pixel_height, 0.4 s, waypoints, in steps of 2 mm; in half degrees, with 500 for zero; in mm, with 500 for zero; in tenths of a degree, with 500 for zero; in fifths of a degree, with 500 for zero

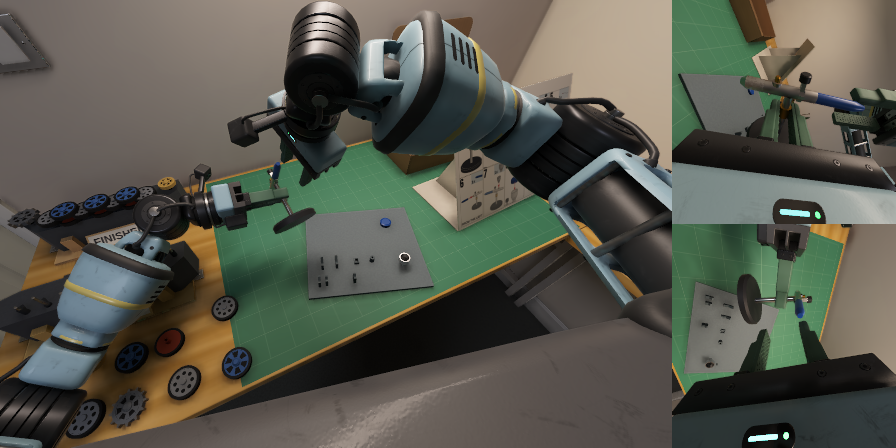R -67 275 353, -27 89 38, -62 -46 63, 42. L -111 361 374, 91 12 40, 30 -85 -43, 13. Base. Head -11 50. Camera 1345, 0 77 64, 100 0 0

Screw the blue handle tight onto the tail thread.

R340189515504434468500 L279197490519500513487 B500500500 E500500
